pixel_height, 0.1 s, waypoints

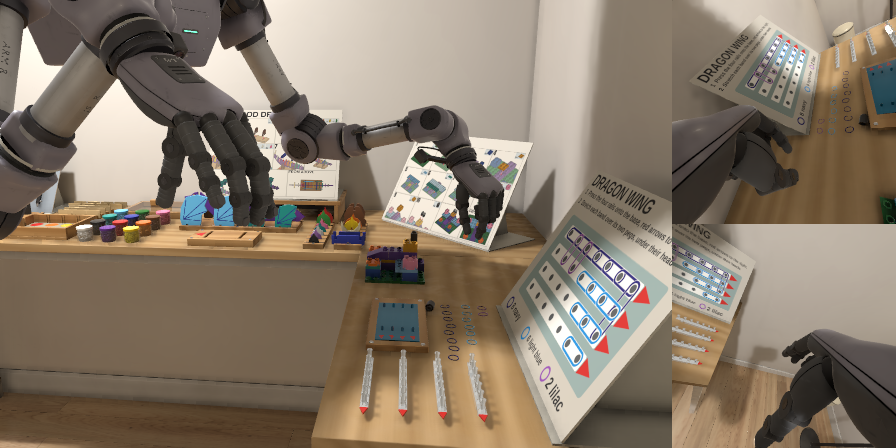R -118 106 508, 0 100 0, 88 0 -48, 96, tips 15 -12 123, 26 105 124, 5 106 125, -16 106 122, -40 102 103. L 280 290 1086, 2 100 0, -51 1 86, 12, tips 15 -28 125, 22 -65 126, 5 -44 74, -11 -40 66, -27 -38 60. Base. Camera 414, 0 25 97, 100 1 0

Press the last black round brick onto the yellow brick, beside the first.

R210200308500501500500t500500500i500500500m500500500r500500500 L466237114500500500506t500504500i501496500m500500500r500500498l500500499 B501500500
